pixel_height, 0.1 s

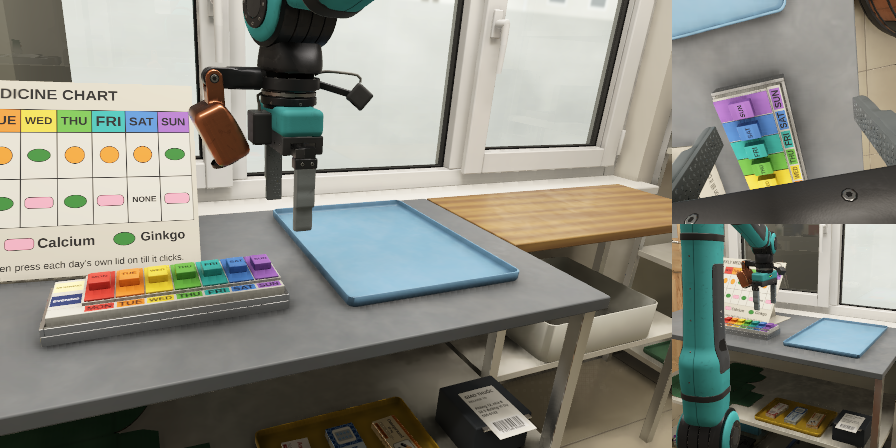R -52 180 569, 0 100 1, 38 1 -92, 110. Camera 331, 2 34 94, 100 -5 0

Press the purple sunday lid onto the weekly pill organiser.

R297198164500500500500
